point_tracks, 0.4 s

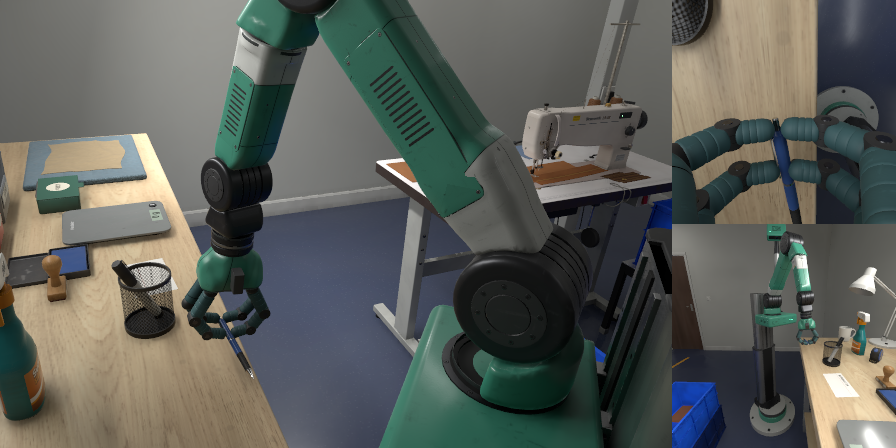R -171 165 838, -15 89 43, 91 -4 40, 4, tips 18 -14 128, 18 6 129, -18 11 130, -18 -11 129. Camera 572, 5 -90 -44
0: (229.6, 263.5, 0.786)
1: (216.8, 331.0, 0.833)
2: (232.2, 329.2, 0.842)
3: (0.018, -0.014, 0.128)
4: (0.018, 0.006, 0.129)
5: (-0.018, 0.011, 0.130)
6: (-0.018, -0.011, 0.129)

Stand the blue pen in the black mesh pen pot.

0: (225.9, 219.0, 0.766)
1: (199.6, 288.3, 0.807)
2: (211.6, 286.9, 0.821)
3: (0.018, -0.012, 0.126)
4: (0.018, -0.001, 0.123)
5: (-0.018, 0.000, 0.124)
6: (-0.018, 0.000, 0.124)
